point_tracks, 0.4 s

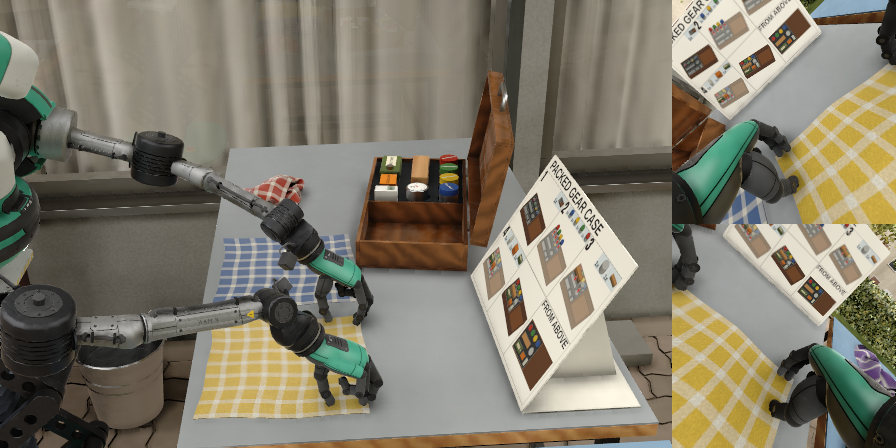R 17 279 1339, 4 89 46, 99 -10 11, 37, tips 15 21 124, 24 72 125, 6 73 125, -10 40 66, -22 39 60. L 13 173 1550, 3 88 47, -100 0 6, 37, tips 15 -21 124, 24 -73 126, 6 -73 125, -10 -40 66, -21 -39 59. Base. Camera 1702, -3 -89 -46
0: (342.7, 334.4, 1.284)
1: (328.1, 397.5, 1.336)
2: (362.6, 393.2, 1.342)
3: (0.015, 0.021, 0.124)
4: (0.024, 0.072, 0.125)
5: (0.006, 0.073, 0.125)
6: (-0.010, 0.040, 0.066)
7: (-0.022, 0.039, 0.060)
10: (340.1, 259.7, 1.494)
11: (326.6, 314.9, 1.552)
12: (356.8, 315.1, 1.548)
13: (0.015, -0.021, 0.124)
14: (0.024, -0.073, 0.126)
15: (0.006, -0.073, 0.125)
16: (-0.010, -0.040, 0.066)
17: (-0.021, -0.039, 0.059)
base: (0.000, 0.000, 0.000)

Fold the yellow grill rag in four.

0: (342.8, 337.1, 1.286)
1: (328.4, 400.0, 1.339)
2: (362.5, 395.7, 1.345)
4: (0.024, 0.072, 0.126)
7: (-0.021, 0.039, 0.060)
10: (340.5, 261.5, 1.496)
11: (326.8, 316.6, 1.553)
12: (356.9, 316.9, 1.550)
13: (0.015, -0.021, 0.125)
14: (0.024, -0.072, 0.126)
16: (-0.010, -0.040, 0.065)
